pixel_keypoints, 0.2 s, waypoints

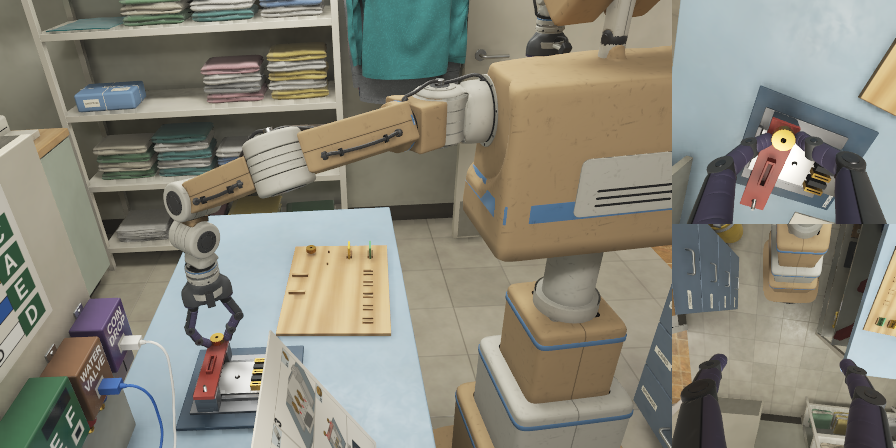R 477 -295 1229, 6 86 50, -99 10 -6, 126, tips 0 -74 146, 0 74 147. L -235 224 1040, 5 86 50, 91 -25 33, 23, tips 0 20 146, 0 -20 147. Base. Camera 780, -5 -86 -50

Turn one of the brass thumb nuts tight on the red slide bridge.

R709231500732306500671314500 L370595501388666495374669506t500477489i500534482
